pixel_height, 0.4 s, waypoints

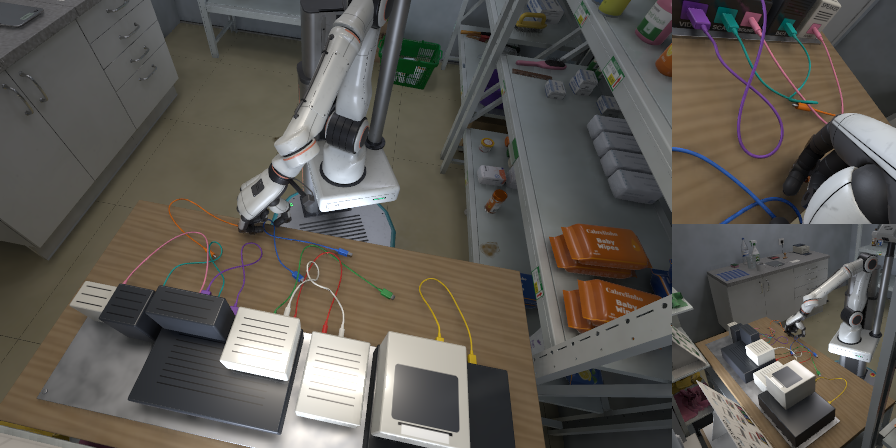R -147 798 530, 12 99 8, -94 14 -33, 13, tips 24 42 154, 24 91 156, 9 61 105, -14 57 94, -30 55 85. Base. Camera 810, 5 82 57, 100 -5 0

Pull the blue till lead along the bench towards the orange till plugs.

R254211143490472493499t500500500i500500501m500500500r500500500l500500500 B500500500
